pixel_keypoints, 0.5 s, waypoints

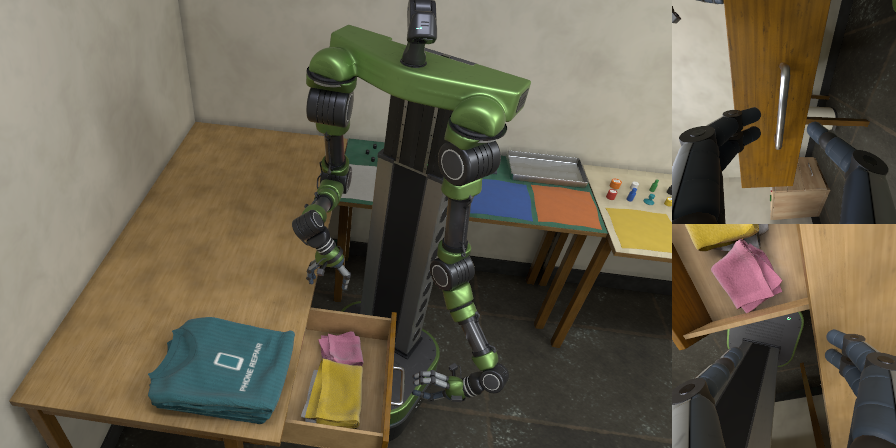R -25 188 1731, -4 76 65, -96 -21 19, 92, tips 0 -55 146, 12 54 147, -12 54 147. L 254 507 1664, -99 -2 12, 6 76 64, 51, tips 0 34 145, 12 -33 147, -12 -33 146. Base. Camera 2113, 5 -76 -65

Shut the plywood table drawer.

R493545500509592499474579501t500500500i500500500m500500500 L615743500576747497576732504t500489498i500509499m500508499 B500500500
